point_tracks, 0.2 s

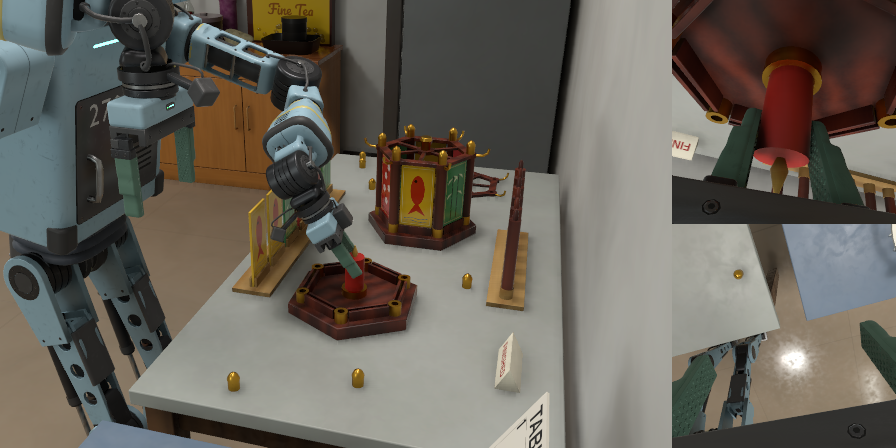R -217 -44 860, 0 91 41, -32 39 -86, 110. L 36 76 1286, 54 78 31, 9 -42 90, 35. Base. Camera 690, 0 -91 -42
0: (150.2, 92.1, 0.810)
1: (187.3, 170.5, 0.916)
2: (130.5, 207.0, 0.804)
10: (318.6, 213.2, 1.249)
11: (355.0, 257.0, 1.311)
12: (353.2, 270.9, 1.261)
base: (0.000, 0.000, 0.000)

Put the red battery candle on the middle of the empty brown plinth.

0: (150.3, 92.2, 0.810)
1: (187.6, 170.6, 0.915)
2: (130.8, 207.2, 0.803)
10: (318.9, 217.5, 1.252)
11: (354.9, 262.3, 1.310)
12: (353.3, 274.0, 1.269)
